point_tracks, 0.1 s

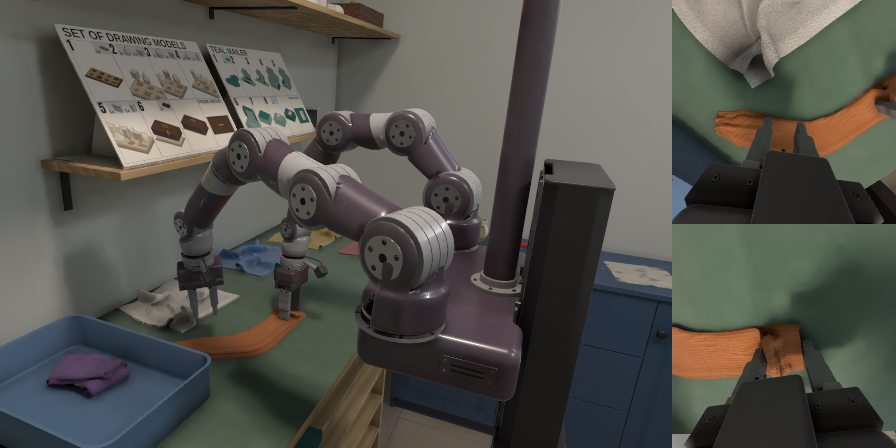R -120 227 1243, -9 97 23, 38 -18 91, 53. L -301 197 1097, -1 91 42, 96 -12 26, 32. Base. Camera 1463, 5 -95 -29
0: (292.0, 266.3, 1.216)
1: (282.2, 314.9, 1.210)
2: (295.2, 305.3, 1.276)
10: (198.3, 263.2, 1.047)
11: (215.9, 306.7, 1.104)
12: (192.6, 310.5, 1.090)
base: (0.000, 0.000, 0.000)

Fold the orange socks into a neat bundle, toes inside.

0: (291.2, 266.9, 1.215)
1: (281.7, 315.3, 1.209)
2: (294.1, 306.4, 1.272)
10: (198.1, 263.3, 1.047)
11: (215.7, 306.8, 1.104)
12: (192.4, 310.5, 1.090)
